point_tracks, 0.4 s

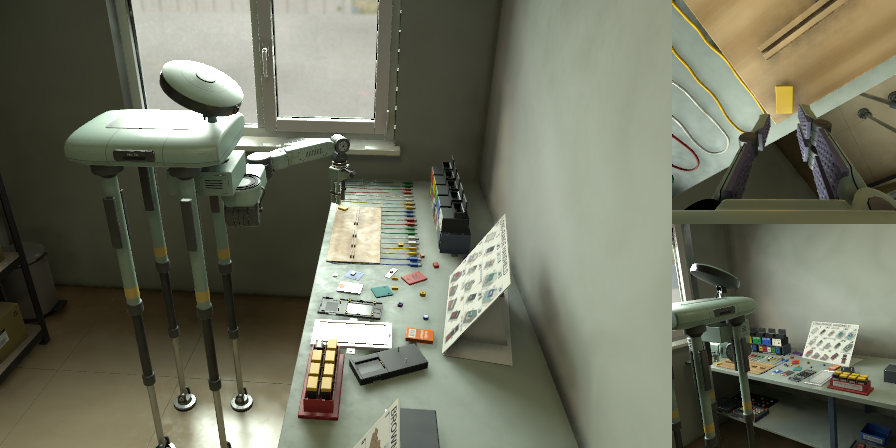R 15 -114 2378, 0 89 45, -61 35 -71, 35. Base. Camera 1809, 0 -89 -46
0: (338.5, 171.1, 2.325)
1: (342.2, 194.9, 2.398)
2: (334.5, 198.9, 2.359)
base: (0.000, 0.000, 0.000)

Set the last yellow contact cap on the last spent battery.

0: (339.3, 171.6, 2.322)
1: (343.0, 195.3, 2.396)
2: (335.4, 199.4, 2.357)
